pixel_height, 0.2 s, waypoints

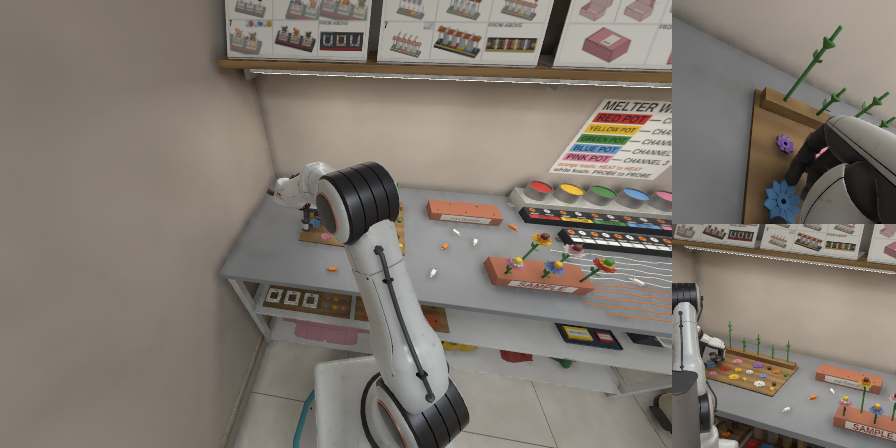R -86 681 680, 0 100 -1, 56 0 83, 23, tips 23 34 155, 24 96 155, 9 61 101, -14 57 90, -30 56 81. Base. Camera 688, 0 71 71, 100 0 0

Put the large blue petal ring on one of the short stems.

R315223008500500500485t500505498i501495499m500500496r500500496l501501497 B500500500
